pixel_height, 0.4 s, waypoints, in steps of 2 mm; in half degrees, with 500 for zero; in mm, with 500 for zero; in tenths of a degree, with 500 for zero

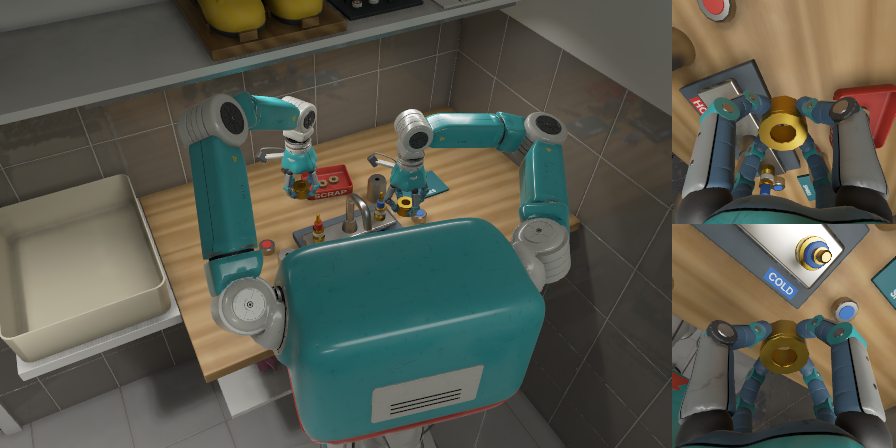R 160 908 978, 0 100 0, 94 -1 35, 35, tips 0 -24 123, 24 0 123, 0 25 123, -25 0 123. L -88 914 1046, 1 100 0, -79 1 62, 35, tips 0 24 123, 25 0 123, 0 -25 123, -24 0 123. Base. Camera 1857, 0 70 71, 100 0 0

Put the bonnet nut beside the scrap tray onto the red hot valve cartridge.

R387186486500452500485t500516492i476504488m498478490r523503489 L310195485499427500486t500484493i476500489m500524488r522500489 B499500500
